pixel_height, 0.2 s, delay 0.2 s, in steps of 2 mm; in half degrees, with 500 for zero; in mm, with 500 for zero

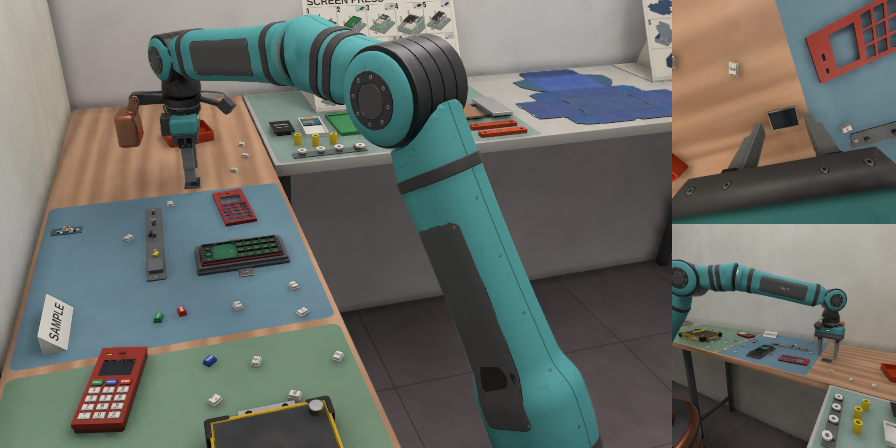R -287 518 1135, 0 100 0, 15 0 -99, 56. Camera 1372, 0 49 87, 100 0 0

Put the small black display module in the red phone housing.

R190170424500499500500
